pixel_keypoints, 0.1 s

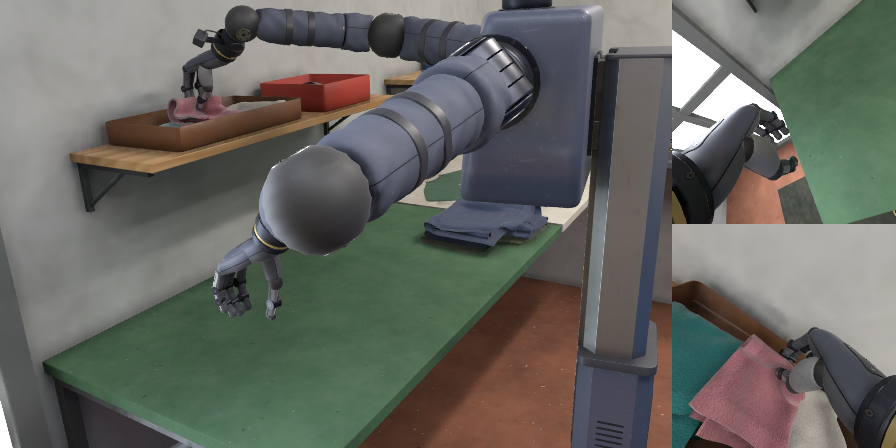R -309 -267 1430, -12 90 43, -82 -34 47, 5, tips 16 43 122, 23 63 127, 5 62 127, -12 52 122, -27 53 109. L -122 130 993, 6 95 32, 83 13 -54, 37, tips 15 -21 124, 21 -73 125, 4 -73 125, -13 -73 122, -27 -75 109. Base. Camera 647, -5 -95 -32

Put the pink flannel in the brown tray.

R361246505361326507356323504t506537477i497471487m500482491r500499500 L413515500436628499406616501t500500500m500500500r500500500l500500500 B500500500
